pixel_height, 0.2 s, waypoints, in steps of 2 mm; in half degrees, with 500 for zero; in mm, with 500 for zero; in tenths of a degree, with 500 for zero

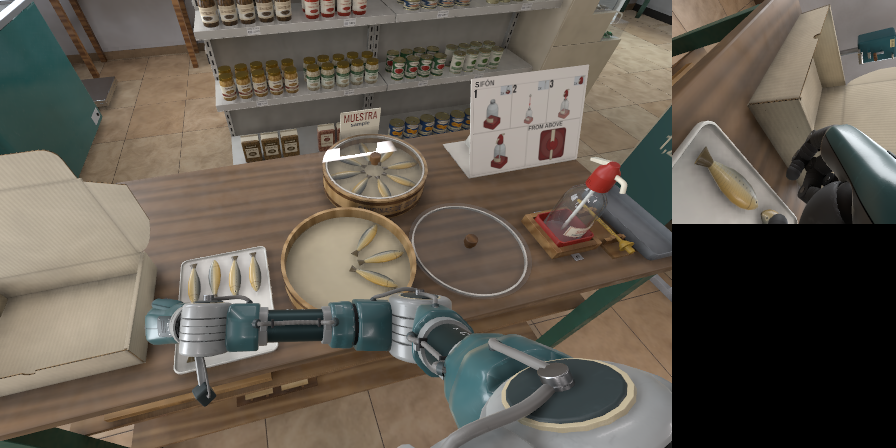R -302 628 278, -6 82 56, -99 1 -13, 20, tips 17 23 107, 17 71 108, 7 43 75, -10 40 66, -21 40 59. Base. Camera 1497, 0 76 65, 100 0 0

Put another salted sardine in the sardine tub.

R187322431500500500501t500500500i500500500m500500500r500500500l500500500 B500500500
